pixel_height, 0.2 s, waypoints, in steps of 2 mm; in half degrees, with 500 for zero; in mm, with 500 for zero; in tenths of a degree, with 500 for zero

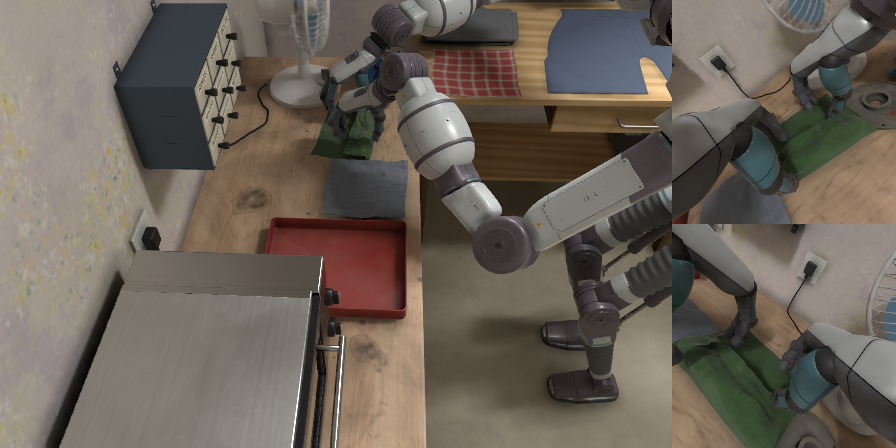R -16 1000 1342, -8 99 -14, -98 -10 -16, 36, tips 21 29 153, 30 86 155, 6 86 154. L 20 980 1212, 2 100 5, 95 -1 -30, 63, tips 21 -16 153, 30 -100 155, 5 -100 155. Base. Camera 1855, -3 74 67, 100 4 0

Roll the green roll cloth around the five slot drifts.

R344108428499500500501t500500500i500500500m500500500 L361137429500500500499t500500500i500500500m500500500 B500500500
